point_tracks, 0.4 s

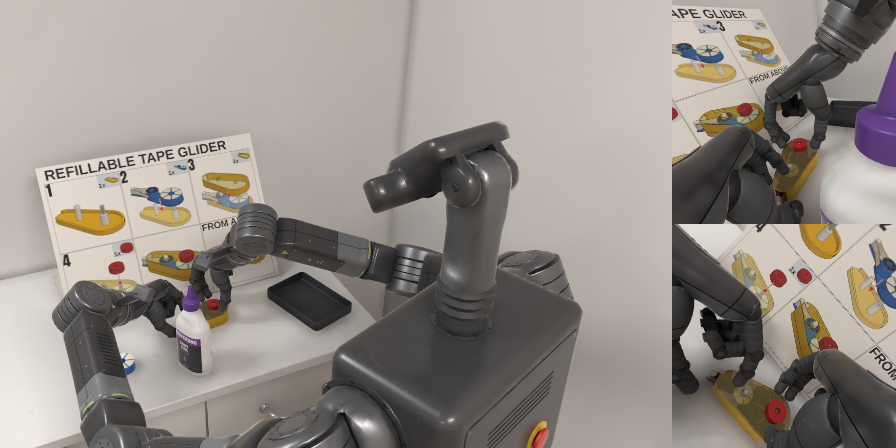R -232 143 1409, -5 86 51, -75 -37 55, 35, tips 15 21 125, 24 72 125, 6 72 125, -10 40 66, -21 39 59. L -279 180 1356, 51 64 58, -10 71 -69, 18, tips 15 -23 124, 15 -70 126, 6 -44 74, -10 -40 66, -21 -39 60. Camera 894, 5 -86 -51
0: (209.8, 245.3, 1.347)
1: (222.1, 304.9, 1.394)
2: (202.8, 292.4, 1.424)
3: (0.015, 0.021, 0.125)
4: (0.024, 0.072, 0.125)
5: (0.006, 0.072, 0.125)
6: (-0.010, 0.040, 0.066)
7: (-0.021, 0.039, 0.059)
10: (138.0, 283.0, 1.286)
11: (179.1, 330.3, 1.342)
12: (184.2, 313.3, 1.369)
13: (0.015, -0.023, 0.124)
14: (0.015, -0.070, 0.126)
15: (0.006, -0.044, 0.074)
16: (-0.010, -0.040, 0.066)
17: (-0.021, -0.039, 0.060)

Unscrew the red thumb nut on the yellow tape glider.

0: (210.1, 246.6, 1.348)
1: (222.2, 306.1, 1.395)
2: (203.0, 293.5, 1.425)
3: (0.015, 0.022, 0.124)
5: (0.007, 0.071, 0.125)
7: (-0.021, 0.039, 0.060)
10: (138.2, 284.6, 1.288)
11: (179.1, 331.8, 1.344)
12: (184.1, 314.7, 1.371)
13: (0.015, -0.024, 0.124)
17: (-0.022, -0.039, 0.060)
